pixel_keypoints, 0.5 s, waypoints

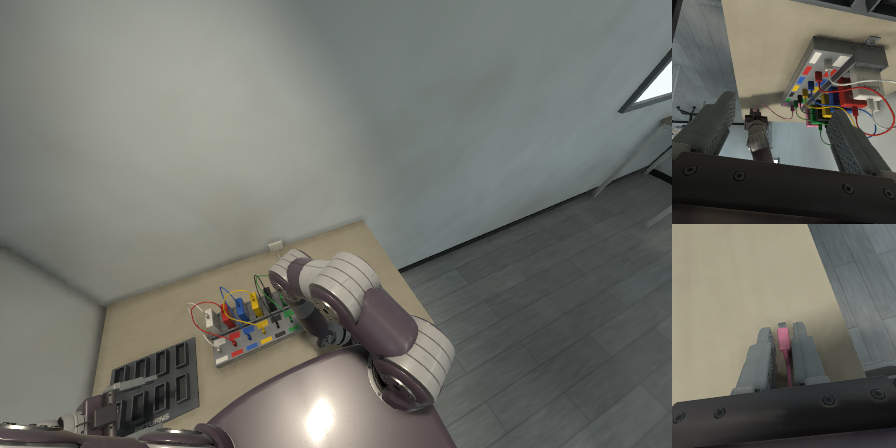R 107 379 864, 68 30 67, 30 72 -63, 21. L -434 424 585, 55 18 82, -46 -75 48, 94. Base. Camera 911, 0 -66 -75

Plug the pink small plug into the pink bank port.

R507661502528657495531665510 L246804499 B500500500
